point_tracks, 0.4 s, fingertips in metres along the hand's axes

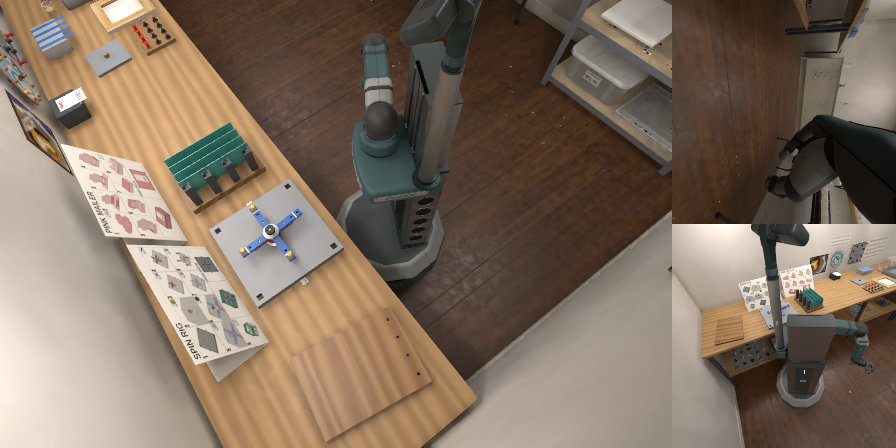R 192 -685 2009, 57 -22 79, -72 -60 35, 16, tips 15 25 124, 15 69 125, 6 43 75. Base. Camera 2100, -8 -42 -90
0: (361.1, 84.4, 1.915)
1: (376.4, 87.3, 2.003)
2: (370.9, 83.8, 2.016)
3 thumb: (0.015, 0.025, 0.124)
4 index: (0.015, 0.069, 0.125)
5 middle: (0.006, 0.043, 0.075)
base: (0.000, 0.000, 0.000)

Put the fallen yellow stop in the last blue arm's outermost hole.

0: (361.2, 89.2, 1.944)
1: (376.3, 91.9, 2.032)
2: (370.8, 88.3, 2.045)
3 thumb: (0.014, 0.024, 0.124)
